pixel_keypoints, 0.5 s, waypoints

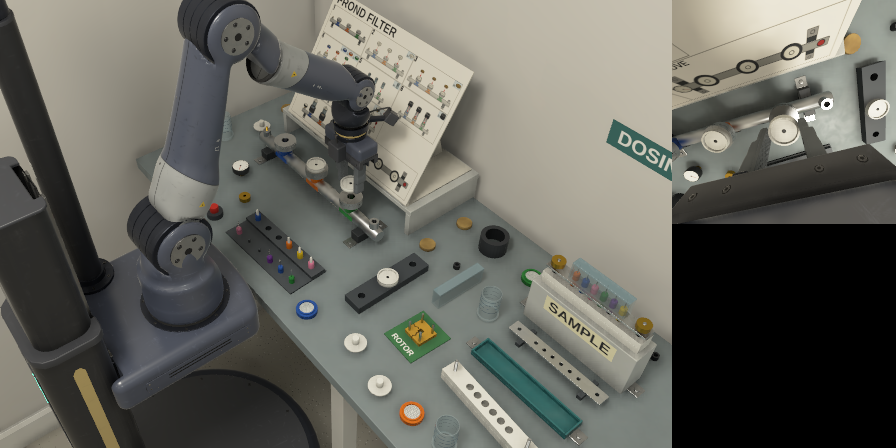R 30 -88 1473, 1 72 70, 61 55 -57, 41. Base. Camera 1892, -1 -71 -70

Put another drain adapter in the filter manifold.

R514365499506425498522446501 B500500500
